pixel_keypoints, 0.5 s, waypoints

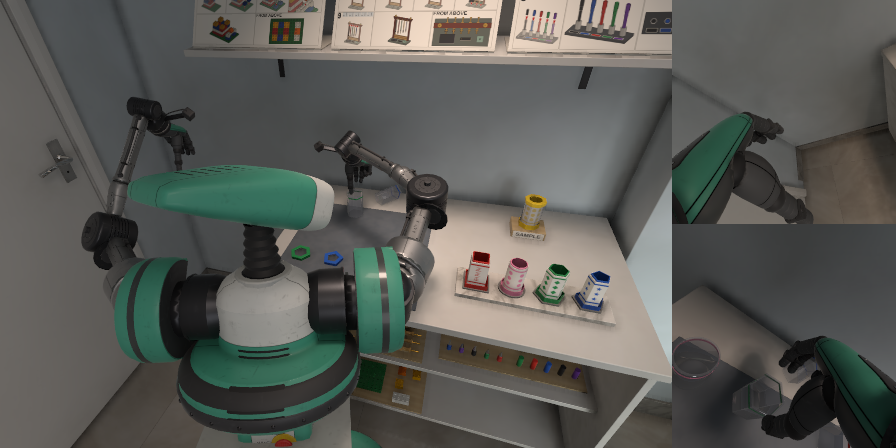R 66 -136 1294, 5 81 58, 35 -56 75, 64, tips 15 7 125, 24 86 125, 6 86 125, -10 40 66, -21 39 59. L -464 -198 1153, 5 81 59, 1 59 -81, 96, tips 15 12 123, 21 -106 124, 4 -106 125, -13 -107 122, -28 -104 102. Base. Camera 784, -5 -81 -59

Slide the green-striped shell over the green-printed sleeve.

R517413524514466527521450520t500501500i500500500m500500500r500500500l500500499 L338346500 B500500500
